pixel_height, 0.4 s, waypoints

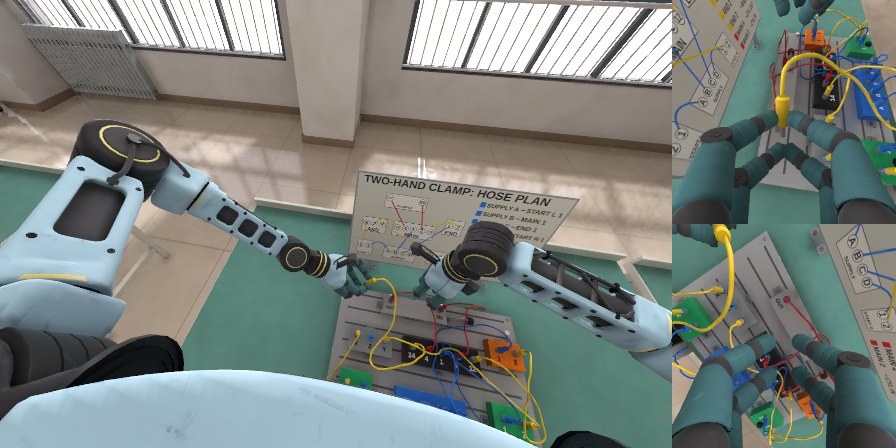R 218 529 192, -8 99 6, 64 0 76, 14, tips 19 -15 131, 19 15 131, -19 15 131, -19 -15 131. L 70 574 224, 75 66 -6, -7 -1 -100, 5, tips 19 9 130, 19 -12 131, -19 -4 130, -19 6 130. Base. Camera 780, 0 81 59, 100 0 0

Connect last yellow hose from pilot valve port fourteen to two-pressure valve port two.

R430268294523449546501t500500500i500500500m500500500 L392270230503503533495t500485493i499529483m500525484r500475485 B500500500
